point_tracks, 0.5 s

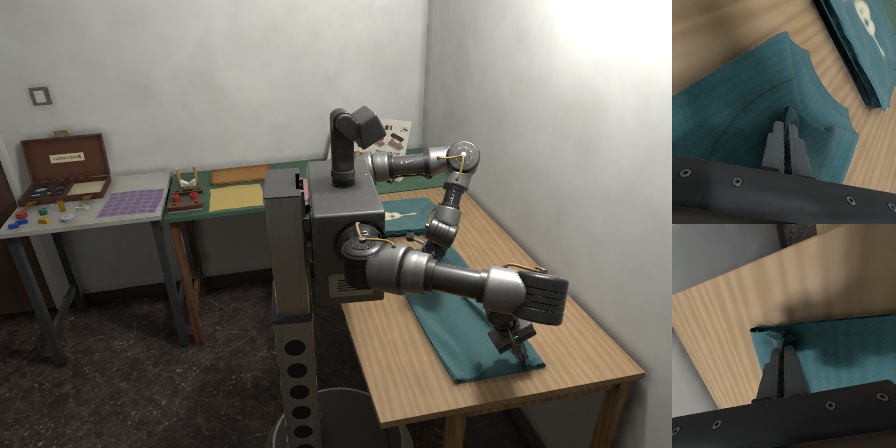R 516 363 1398, 47 73 50, -86 51 8, 4. L 307 130 1797, -9 35 93, 68 -66 32, 4. Base. Camera 1044, -4 -88 -48
0: (508.1, 327.1, 1.338)
1: (525.1, 352.0, 1.397)
2: (517.5, 356.1, 1.399)
10: (430.3, 249.4, 1.685)
11: (423.3, 257.1, 1.801)
12: (419.1, 261.8, 1.793)
base: (0.000, 0.000, 0.000)

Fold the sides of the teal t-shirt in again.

0: (507.1, 329.3, 1.340)
1: (524.1, 353.9, 1.399)
2: (517.7, 357.5, 1.401)
10: (430.4, 253.2, 1.691)
11: (422.8, 260.1, 1.807)
12: (418.5, 265.3, 1.799)
